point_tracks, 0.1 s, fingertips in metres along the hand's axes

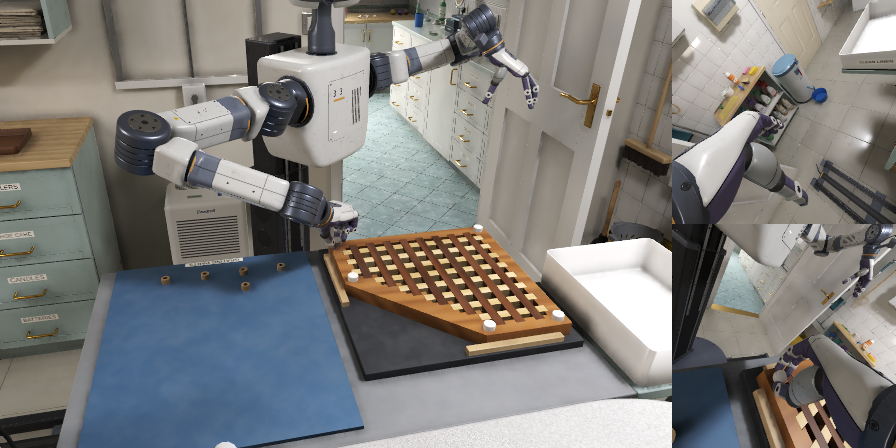R 1 37 1262, 13 74 66, 52 -62 59, 13, tips 15 34 124, 24 62 125, 6 62 124, -10 43 56, -22 42 51. L 462 -327 1489, 0 88 47, -95 -15 27, 96, tips 15 12 123, 21 -106 124, 4 -106 125, -13 -107 122, -28 -104 102. Base. Camera 700, 1 -88 -48
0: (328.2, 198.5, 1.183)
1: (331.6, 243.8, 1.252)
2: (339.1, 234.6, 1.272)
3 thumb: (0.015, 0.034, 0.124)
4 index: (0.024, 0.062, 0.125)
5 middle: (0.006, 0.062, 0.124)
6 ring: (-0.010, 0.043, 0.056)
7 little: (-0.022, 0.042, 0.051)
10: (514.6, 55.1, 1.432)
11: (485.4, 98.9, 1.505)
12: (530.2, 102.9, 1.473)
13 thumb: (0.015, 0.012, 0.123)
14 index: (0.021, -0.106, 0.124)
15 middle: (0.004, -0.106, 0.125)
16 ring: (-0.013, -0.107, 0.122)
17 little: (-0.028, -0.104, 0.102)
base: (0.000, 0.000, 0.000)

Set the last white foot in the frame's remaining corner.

0: (333.5, 193.9, 1.198)
1: (333.6, 241.5, 1.258)
2: (338.3, 237.0, 1.271)
3 thumb: (0.017, 0.048, 0.120)
4 index: (0.023, 0.053, 0.122)
5 middle: (0.006, 0.056, 0.122)
7 little: (-0.021, 0.042, 0.052)
10: (514.7, 55.2, 1.432)
11: (485.4, 99.0, 1.504)
12: (530.2, 103.0, 1.473)
